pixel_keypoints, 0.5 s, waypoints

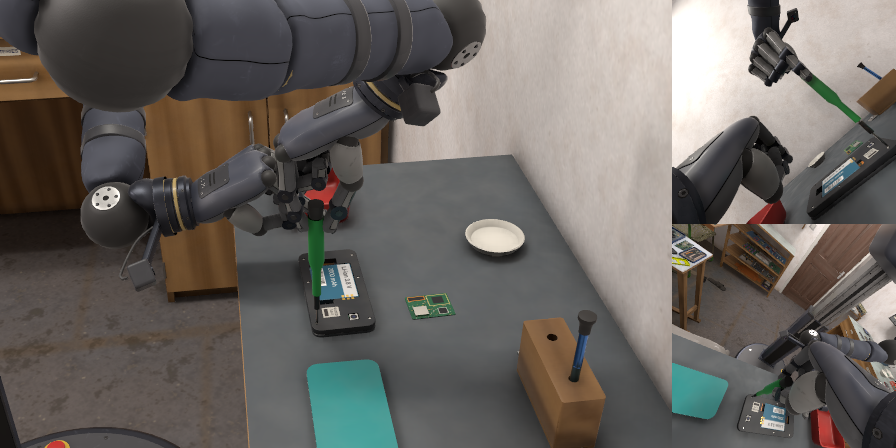R -20 -5 848, -3 83 55, -100 -6 4, 2, tips 15 34 124, 16 57 125, 6 45 63, -10 43 56, -22 42 51. L -22 -13 980, 85 30 43, -50 68 53, 0, tips 21 -44 80, 18 -48 125, 6 -43 74, -10 -40 67, -22 -39 60. Base. Camera 1489, -1 -83 -56

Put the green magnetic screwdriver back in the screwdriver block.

R480316498487487497469483499t503528488i506472486m500500501r500499500l500500500 L383430500t500500499i500500500m500500500r500500500l500500500 B500500500
